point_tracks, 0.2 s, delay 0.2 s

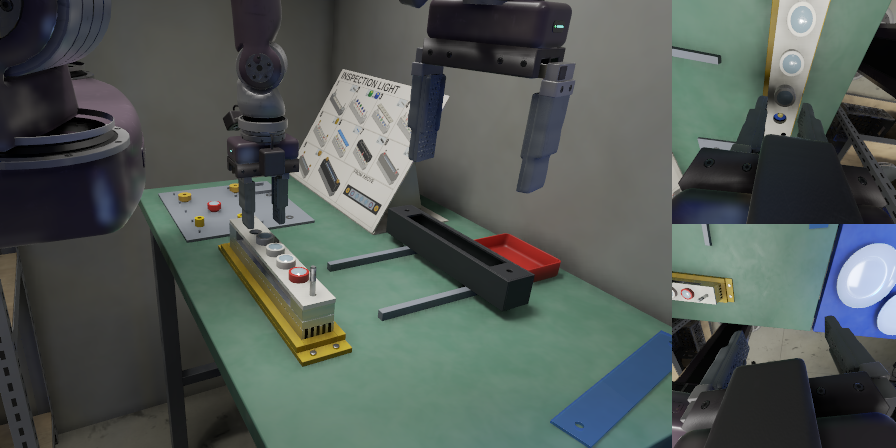R 116 -54 431, -5 92 39, 71 31 -63, 94. L -111 -12 788, -5 92 39, -88 14 -45, 39. Base. Camera 405, 5 -92 -39
0: (497.7, 3.2, 0.384)
1: (417.6, 144.0, 0.467)
2: (537.3, 175.4, 0.395)
10: (262.1, 138.5, 0.742)
11: (244.3, 218.1, 0.775)
12: (280.6, 212.8, 0.801)
base: (0.000, 0.000, 0.000)

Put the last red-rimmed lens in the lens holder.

0: (496.5, 2.7, 0.385)
1: (416.7, 143.4, 0.468)
2: (536.6, 174.7, 0.396)
10: (242.9, 109.5, 0.801)
11: (226.9, 184.5, 0.835)
12: (261.2, 180.7, 0.861)
